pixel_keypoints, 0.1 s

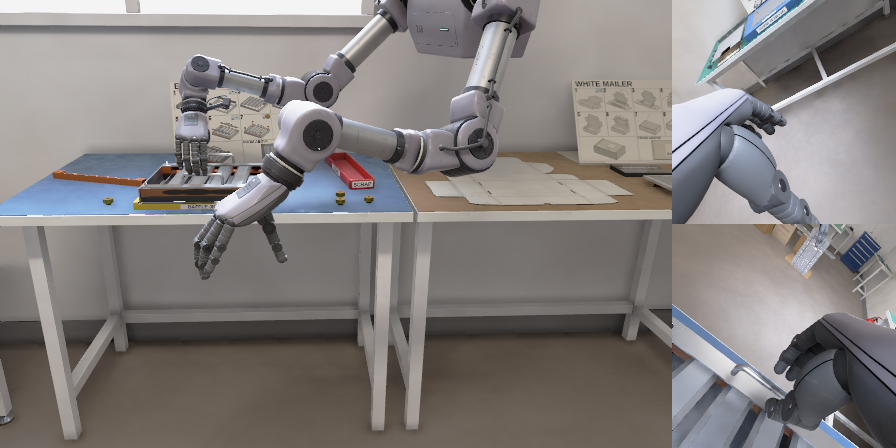R -335 -140 1382, 0 94 35, 13 34 -93, 28, tips 15 26 125, 22 68 126, 5 69 125, -13 69 122, -33 71 110. L -141 55 838, -1 94 34, 95 -10 29, 96, tips 15 12 123, 26 -105 124, 5 -106 125, -16 -106 122, -40 -102 103. Base. Camera 1225, 1 -94 -34

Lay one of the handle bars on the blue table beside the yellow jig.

R363351503367419500366425505t500502499i499498499m500501500r500496500l501497500 L403439500 B500500500
